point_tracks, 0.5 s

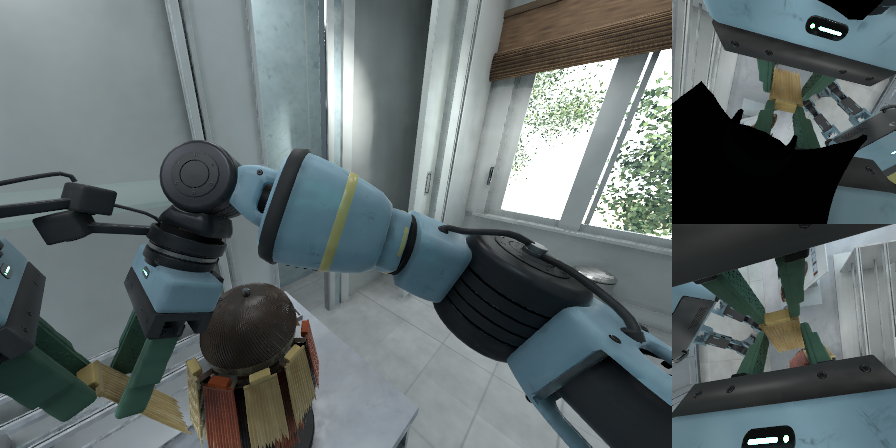R -202 152 220, -35 93 -9, -75 -22 63, 46. L -223 135 188, 15 86 48, 75 22 -63, 27. Base. Camera 601, 0 -94 -34
0: (179.3, 261.6, 0.230)
1: (135.4, 401.8, 0.199)
2: (123.8, 357.5, 0.240)
10: (-78.9, 276.4, 0.130)
11: (69.9, 403.3, 0.174)
12: (69.6, 365.8, 0.203)
base: (0.000, 0.000, 0.000)

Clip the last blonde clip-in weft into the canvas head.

0: (179.5, 261.7, 0.230)
1: (134.4, 397.2, 0.203)
2: (124.9, 361.2, 0.236)
10: (-82.5, 277.5, 0.129)
11: (69.6, 409.1, 0.170)
12: (69.1, 361.6, 0.207)
